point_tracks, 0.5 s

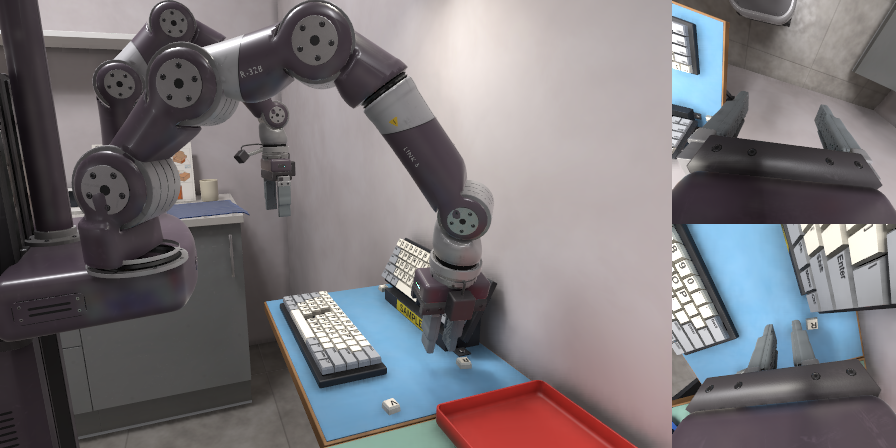R 158 179 647, -4 88 47, 99 -4 16, 24. L -145 -40 1049, 2 97 22, -44 -19 88, 94. Base. Camera 369, -2 -97 -22
0: (451.3, 275.1, 0.590)
1: (424.5, 340.6, 0.643)
2: (451.4, 338.2, 0.650)
10: (274.3, 158.4, 1.022)
11: (269.8, 203.5, 1.099)
12: (284.1, 210.8, 0.999)
base: (0.000, 0.000, 0.000)

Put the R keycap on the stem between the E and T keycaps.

0: (481.3, 284.7, 0.590)
1: (451.9, 346.8, 0.649)
2: (478.6, 344.4, 0.655)
10: (274.4, 158.4, 1.022)
11: (269.9, 203.6, 1.099)
12: (284.3, 210.9, 0.999)
